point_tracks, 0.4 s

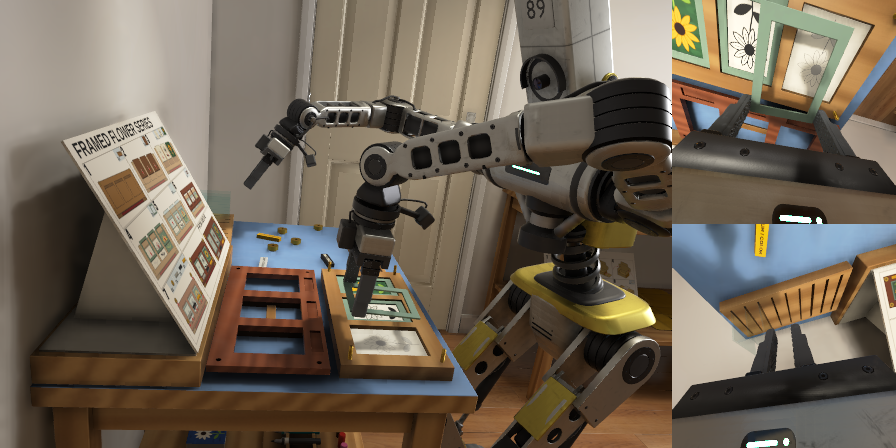R -207 -99 1192, -62 79 2, 20 18 -96, 20. L 30 106 770, -20 91 37, 11 39 -91, 84. Base. Camera 403, 10 -95 -28
0: (279.5, 142.3, 1.190)
1: (248.6, 180.9, 1.211)
2: (249.1, 182.6, 1.173)
10: (371.7, 220.9, 0.726)
11: (359.4, 309.7, 0.722)
12: (349.4, 274.9, 0.817)
base: (0.000, 0.000, 0.000)

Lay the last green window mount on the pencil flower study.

0: (262.5, 149.5, 1.207)
1: (232.4, 185.3, 1.242)
2: (231.8, 189.0, 1.204)
10: (381.6, 247.0, 0.719)
11: (370.1, 337.2, 0.705)
12: (359.6, 305.7, 0.799)
